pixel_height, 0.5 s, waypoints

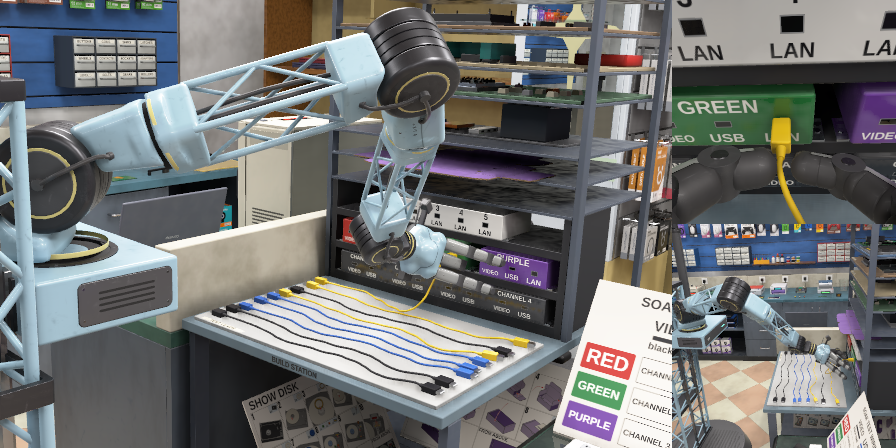R 249 454 1654, 59 35 73, 76 9 -65, 9, tips 0 -17 158, 30 125 157, 0 15 160, -30 121 160. Base. Camera 579, 1 23 97, 100 -3 0

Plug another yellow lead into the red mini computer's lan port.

R437258133500500500513t500493500i500500500m500506499r500504497
